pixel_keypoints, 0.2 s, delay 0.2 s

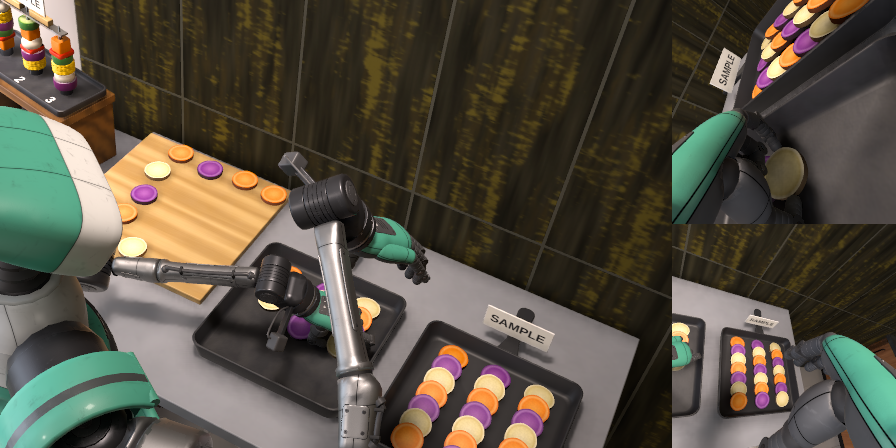R 46 75 1216, -11 72 68, 85 -30 44, 96, tips 15 -12 123, 21 106 124, 4 106 125, -13 107 122, -28 104 102. L 10 220 1617, 6 57 82, -99 -7 11, 34, tips 15 -14 112, 15 -80 114, 6 -45 62, -10 -42 56, -22 -42 51. Base. Camera 1278, 10 -72 -68

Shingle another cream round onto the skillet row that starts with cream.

R545485500 L500630497488676497520680497t500503505i500497505m500500502r500501501l501500501 B500500500
